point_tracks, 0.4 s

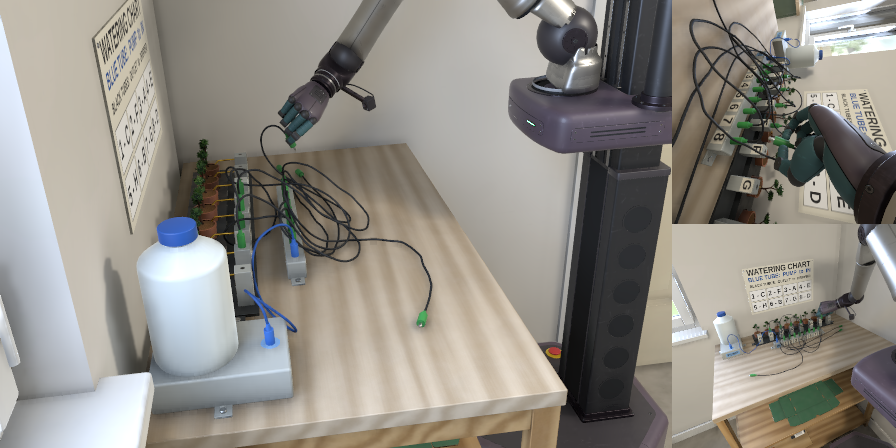R -106 -170 1473, -67 70 25, -2 31 -95, 1, tips 17 35 106, 19 57 108, 7 45 63, -10 43 55, -22 42 51. Base. Camera 1493, -5 -90 -44
0: (322.4, 98.5, 1.444)
1: (284.7, 140.3, 1.484)
2: (283.9, 142.4, 1.463)
3: (0.017, 0.035, 0.106)
4: (0.019, 0.057, 0.108)
5: (0.007, 0.045, 0.063)
6: (-0.010, 0.043, 0.055)
7: (-0.022, 0.042, 0.051)
base: (0.000, 0.000, 0.000)

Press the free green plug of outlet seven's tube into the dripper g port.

0: (284.1, 105.8, 1.498)
1: (241.8, 140.4, 1.527)
2: (242.2, 143.5, 1.509)
3: (0.020, 0.047, 0.099)
4: (0.021, 0.045, 0.101)
6: (-0.010, 0.042, 0.055)
7: (-0.021, 0.041, 0.051)
